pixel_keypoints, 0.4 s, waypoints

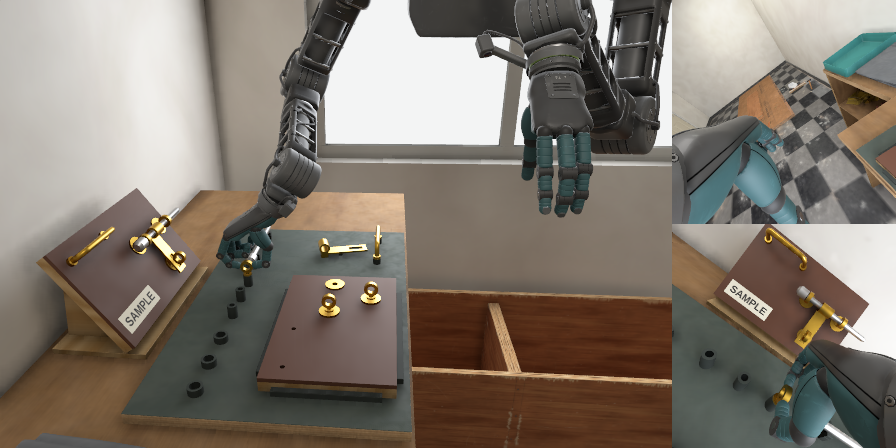R -175 90 1029, 2 91 41, -100 -2 10, 10, tips 17 29 106, 19 63 107, 6 43 71, -10 40 63. L 253 -46 654, 2 91 41, 10 -41 91, 96, tips 15 12 123, 21 -106 124, 4 -106 125, -13 -107 122. Camera 547, -2 -91 -41

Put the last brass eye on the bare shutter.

R404453482415540484405539483t501512496i502487494m500500496r500501496
